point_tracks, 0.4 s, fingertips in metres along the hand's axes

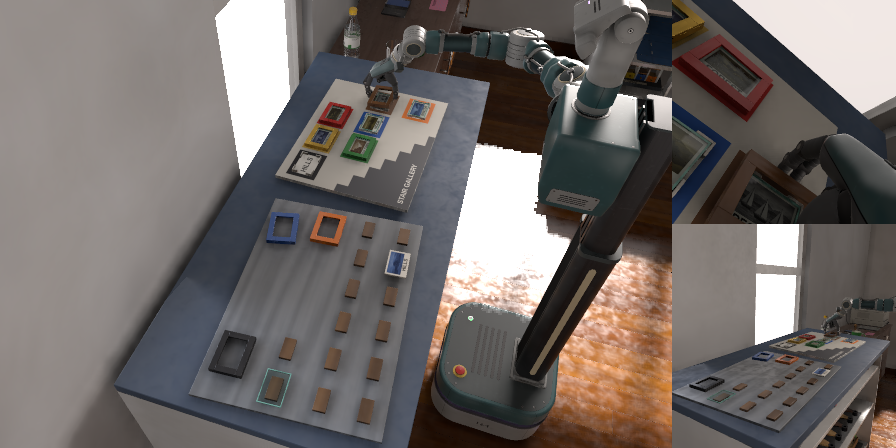R 154 -430 1842, 11 66 75, -93 -20 31, 71, tips 15 3 125, 24 88 126, 6 88 125, -10 43 56, -22 41 51. Base. Camera 1144, 1 -66 -75
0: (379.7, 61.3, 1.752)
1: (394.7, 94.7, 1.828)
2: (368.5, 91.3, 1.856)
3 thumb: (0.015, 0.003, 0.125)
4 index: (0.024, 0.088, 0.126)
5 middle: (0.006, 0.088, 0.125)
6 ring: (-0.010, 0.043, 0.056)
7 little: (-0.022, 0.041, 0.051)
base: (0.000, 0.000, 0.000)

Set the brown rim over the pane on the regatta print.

0: (379.0, 63.1, 1.756)
1: (392.1, 95.9, 1.833)
2: (370.2, 93.0, 1.858)
3 thumb: (0.016, 0.025, 0.125)
4 index: (0.024, 0.077, 0.126)
5 middle: (0.006, 0.078, 0.124)
7 little: (-0.021, 0.041, 0.051)
